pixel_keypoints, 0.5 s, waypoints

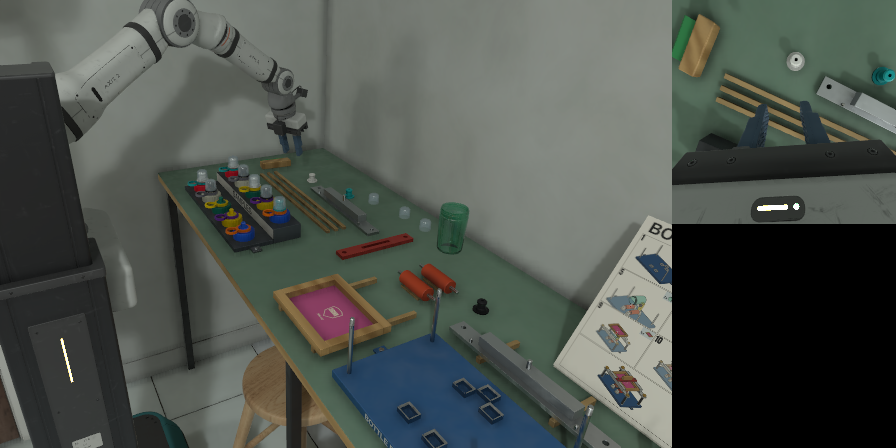R -129 -220 1565, 12 73 67, 86 26 -44, 37. Base. Camera 631, 3 -89 -45

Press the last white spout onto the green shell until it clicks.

R470363543466410539483414546 B500500500
